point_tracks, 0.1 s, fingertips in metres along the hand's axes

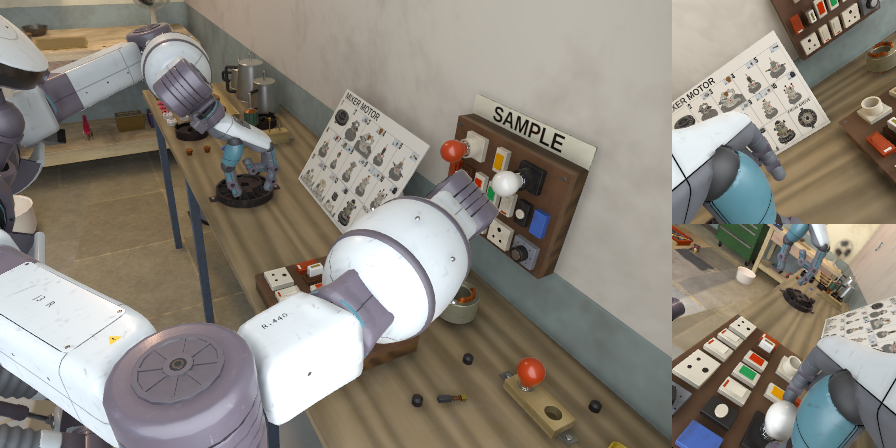R 90 110 883, -4 84 55, -48 -50 73, 31, tips 21 23 153, 22 93 154, 9 54 93. L -182 -84 1069, -4 84 54, -89 22 -40, 31, tips 21 -23 153, 21 -93 155, 9 -55 93. Camera 686, 4 -84 -54
0: (391.5, 229.0, 0.817)
1: (392.8, 292.5, 0.864)
2: (377.3, 276.0, 0.901)
3 thumb: (0.021, 0.023, 0.153)
4 index: (0.022, 0.093, 0.154)
5 middle: (0.009, 0.054, 0.093)
10: (248.4, 133.3, 1.003)
11: (240.5, 186.9, 1.059)
12: (262.7, 182.6, 1.079)
13 thumb: (0.021, -0.023, 0.153)
14 index: (0.021, -0.093, 0.155)
15 middle: (0.009, -0.055, 0.093)

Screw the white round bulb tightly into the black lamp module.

0: (392.2, 227.7, 0.819)
1: (397.7, 288.8, 0.872)
2: (373.0, 277.9, 0.895)
3 thumb: (0.022, 0.023, 0.153)
4 index: (0.021, 0.093, 0.154)
10: (248.5, 133.2, 1.004)
11: (240.4, 186.9, 1.059)
12: (262.8, 182.6, 1.079)
13 thumb: (0.021, -0.022, 0.153)
